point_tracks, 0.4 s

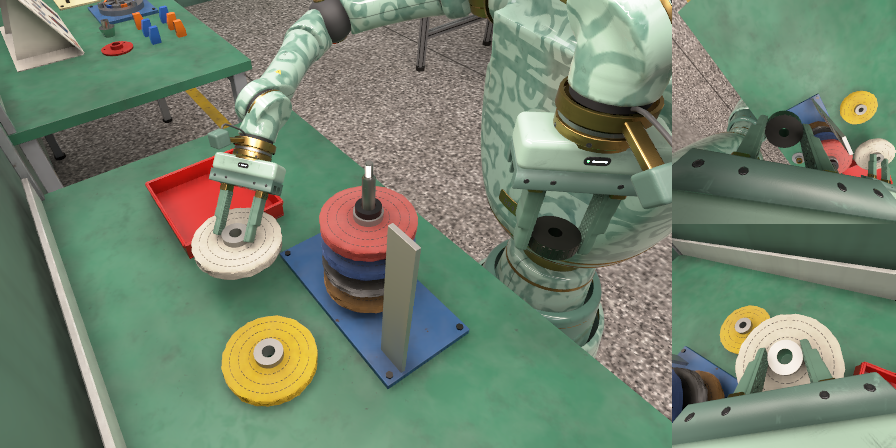R -166 12 772, -23 97 -2, -94 -21 26, 45. L 207 12 449, 5 71 70, -99 -8 14, 45. Base. Camera 675, -4 -72 -70
0: (250.5, 159.2, 0.774)
1: (251.5, 234.7, 0.764)
2: (216.2, 226.1, 0.781)
10: (595.1, 127.6, 0.365)
11: (516.6, 232.5, 0.454)
12: (588.7, 238.1, 0.444)
base: (0.000, 0.000, 0.000)

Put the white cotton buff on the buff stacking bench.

0: (257.5, 199.8, 0.832)
1: (246.5, 269.1, 0.824)
2: (222.0, 257.8, 0.844)
10: (595.5, 126.8, 0.365)
11: (522.4, 232.4, 0.453)
12: (583.4, 237.1, 0.445)
